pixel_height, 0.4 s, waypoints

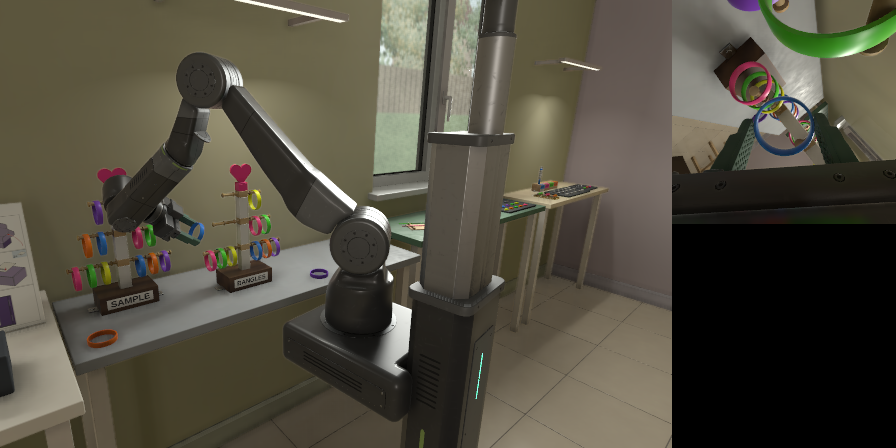R -388 333 1075, 48 59 65, -36 -54 76, 60. Base. Camera 522, 1 27 96, 100 -3 0

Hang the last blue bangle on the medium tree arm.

R197229195525506474495 B500500500
